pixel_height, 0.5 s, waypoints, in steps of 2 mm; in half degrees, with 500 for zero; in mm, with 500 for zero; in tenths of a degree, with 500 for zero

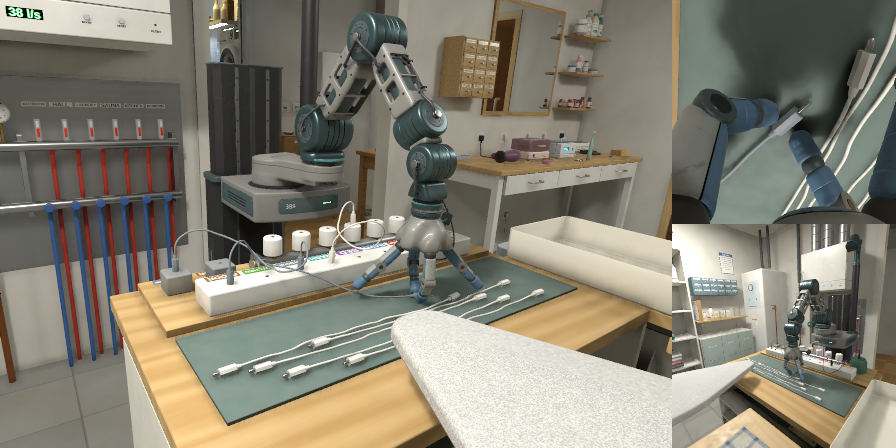R 182 376 835, 0 100 0, 11 0 -99, 20, tips 0 -19 157, 124 0 138, 0 20 157, -124 0 138. Base. Camera 1180, 1 28 96, 100 -4 0

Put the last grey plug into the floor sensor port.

R417290401500500500491t500504500i500500500m500496500r500500500 B500500500
